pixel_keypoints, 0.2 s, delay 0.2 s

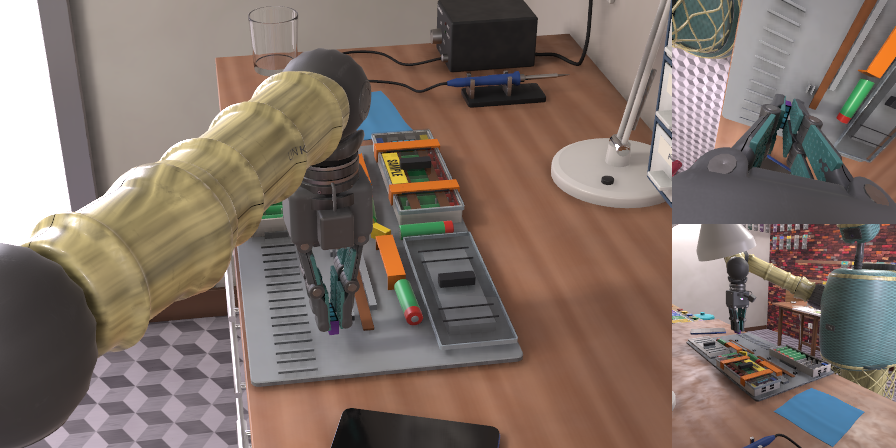R -6 80 1147, 2 86 51, 98 -13 17, 9. Camera 713, -2 -86 -51

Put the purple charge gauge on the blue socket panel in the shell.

R475384543470537539487530541
